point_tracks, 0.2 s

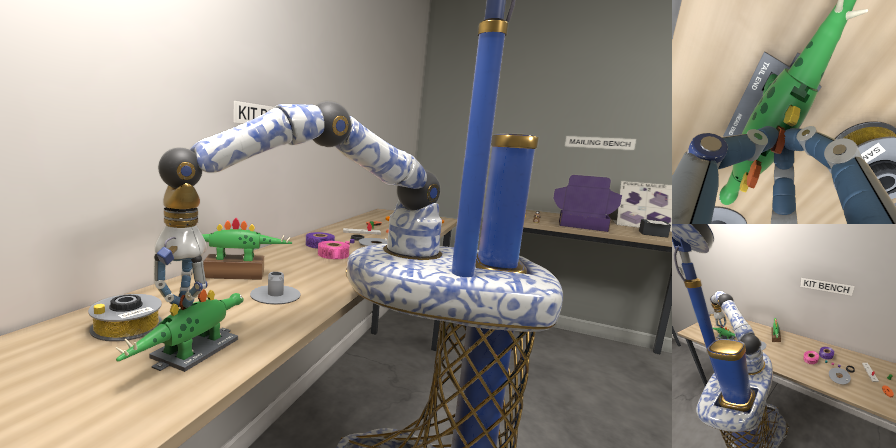R -297 145 811, -8 97 22, -89 -17 42, 0, tips 0 -14 144, 6 3 145, -4 2 146. Base. Camera 434, 6 -98 -20
0: (180.3, 238.0, 0.784)
1: (184.5, 299.3, 0.807)
2: (176.8, 296.8, 0.815)
3: (0.000, -0.014, 0.144)
4: (0.006, 0.003, 0.145)
5: (-0.004, 0.002, 0.146)
base: (0.000, 0.000, 0.000)

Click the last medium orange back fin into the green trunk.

0: (179.9, 238.2, 0.784)
1: (192.7, 302.1, 0.798)
2: (168.9, 294.4, 0.824)
3: (0.000, 0.015, 0.124)
4: (-0.030, -0.017, 0.107)
5: (0.032, -0.019, 0.107)
